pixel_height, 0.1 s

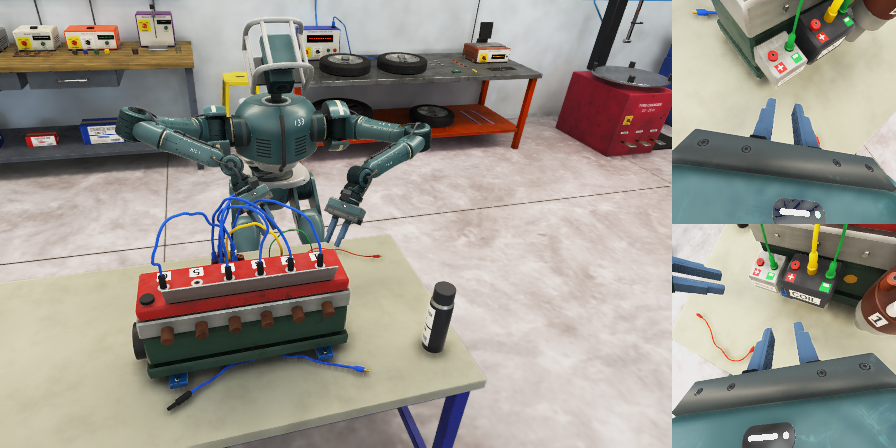R -161 756 1128, 53 75 -40, -64 4 -77, 28. L 27 794 1132, -35 76 -55, -85 -2 53, 24. Base. Camera 954, 3 54 84, 100 -5 0

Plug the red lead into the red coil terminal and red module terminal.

R271229188506482509517 L335240153509507495522 B500500500
